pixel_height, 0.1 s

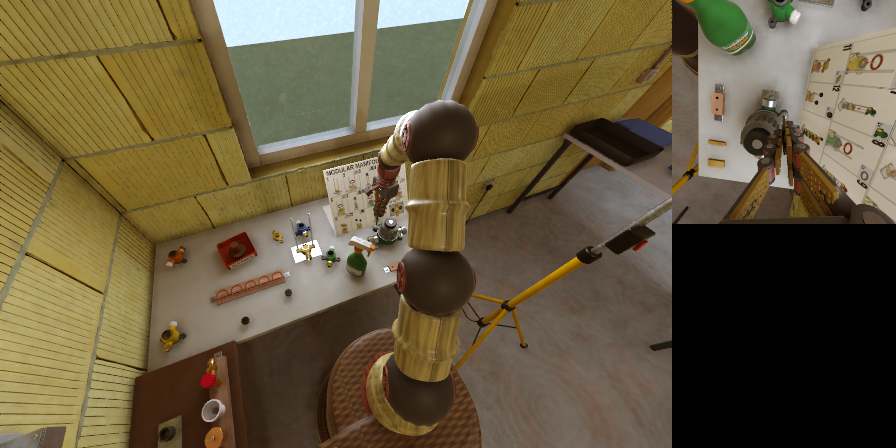R 184 785 669, 2 100 1, -55 0 84, 4. Base. Camera 945, 0 79 61, 100 0 0

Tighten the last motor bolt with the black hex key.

R380212160500530501496 B500500500
